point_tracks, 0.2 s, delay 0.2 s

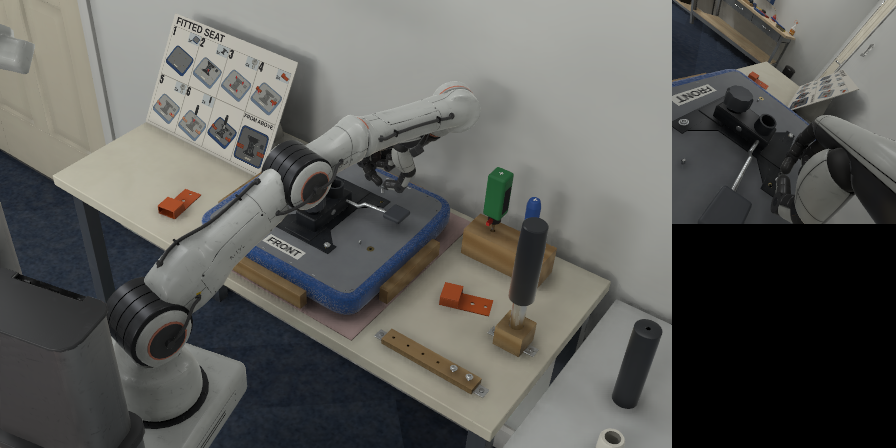R 106 -84 1964, -5 76 64, -81 -41 42, 0, tips 24 53 154, 26 78 156, 9 64 91, -14 59 82, -31 59 74. Base. Camera 1298, 0 -77 -64
0: (387.2, 141.8, 1.887)
1: (385.9, 187.5, 1.960)
2: (378.5, 183.9, 1.969)
3: (0.024, 0.053, 0.154)
4: (0.026, 0.078, 0.156)
5: (0.009, 0.064, 0.091)
6: (-0.014, 0.059, 0.082)
7: (-0.031, 0.059, 0.074)
base: (0.000, 0.000, 0.000)

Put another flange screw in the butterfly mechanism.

0: (386.7, 149.6, 1.905)
1: (385.4, 194.3, 1.979)
2: (378.0, 190.9, 1.987)
3: (0.024, 0.056, 0.153)
4: (0.026, 0.075, 0.155)
5: (0.009, 0.063, 0.092)
6: (-0.015, 0.059, 0.082)
7: (-0.030, 0.058, 0.075)
